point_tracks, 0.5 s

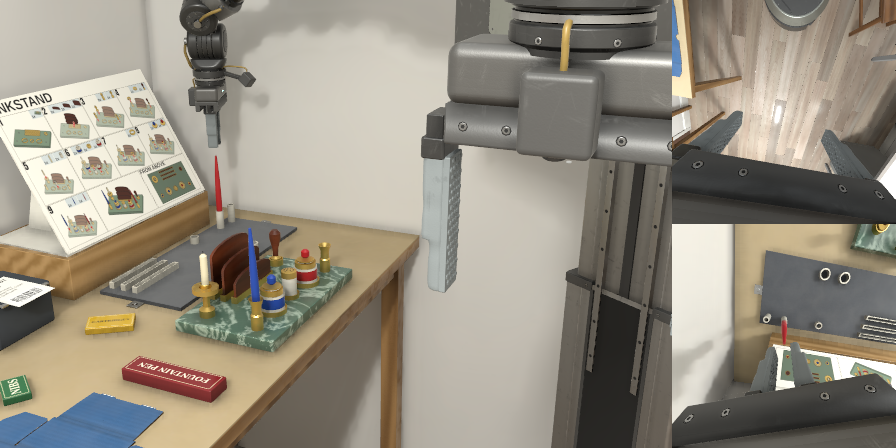R -260 -179 1648, 1 94 34, -4 34 -94, 19. L 112 31 392, 1 94 34, 90 14 -42, 110. Base. Camera 1398, -1 -94 -34
0: (209.4, 83.2, 1.607)
1: (215.1, 137.3, 1.667)
2: (211.7, 141.7, 1.630)
10: (578.5, 43.3, 0.351)
11: (694.9, 307.7, 0.365)
12: (434.0, 262.5, 0.420)
base: (0.000, 0.000, 0.000)

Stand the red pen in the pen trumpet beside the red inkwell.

0: (210.5, 103.5, 1.621)
1: (216.1, 156.4, 1.681)
2: (212.8, 161.2, 1.643)
10: (577.6, 43.4, 0.351)
11: (694.1, 307.7, 0.365)
12: (433.4, 262.6, 0.420)
